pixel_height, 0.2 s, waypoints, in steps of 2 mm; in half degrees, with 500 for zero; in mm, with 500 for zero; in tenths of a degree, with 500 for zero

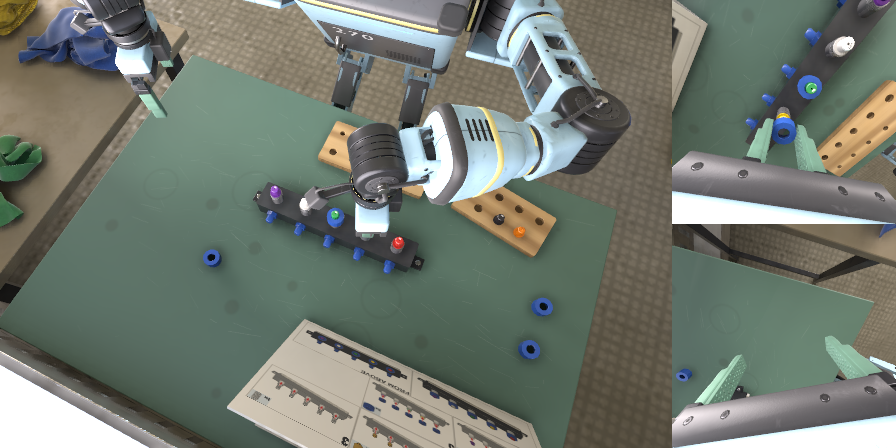R -337 636 535, 0 100 0, -5 0 100, 110. L 46 674 270, 1 100 0, 2 0 100, 30. Base. Camera 1628, -1 93 37, 100 1 0

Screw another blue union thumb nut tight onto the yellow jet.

R162085495 L366223473500500500491 B499500500
